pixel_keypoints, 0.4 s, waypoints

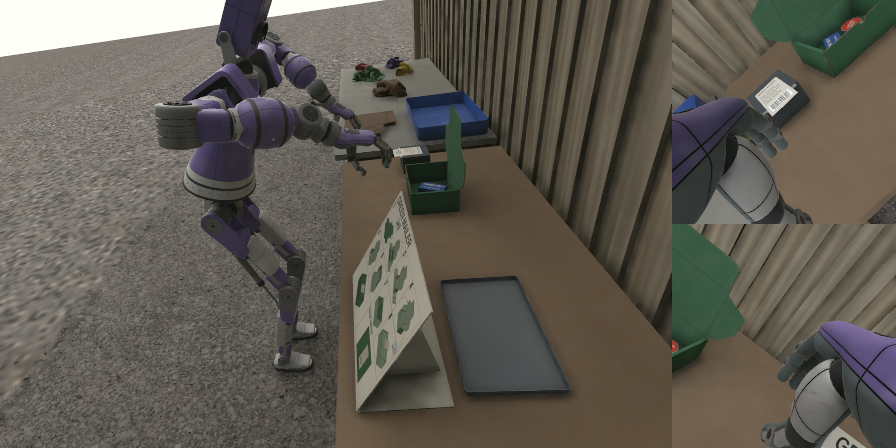R 100 -156 1084, 43 75 51, 90 -41 -15, 47, tips 15 16 124, 21 78 126, 4 78 125, -13 78 121. L 45 -376 1709, 13 84 53, -96 -2 28, 70, tips 15 -5 124, 21 -89 125, 4 -89 125, -13 -90 122. Base. Camera 1532, -13 -84 -53

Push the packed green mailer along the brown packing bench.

R533364575535427571559410575t500494500i500507500m500507500r500507500 L519332465515377465533375464t500495500i500505500m500505500r500505500 B500500500
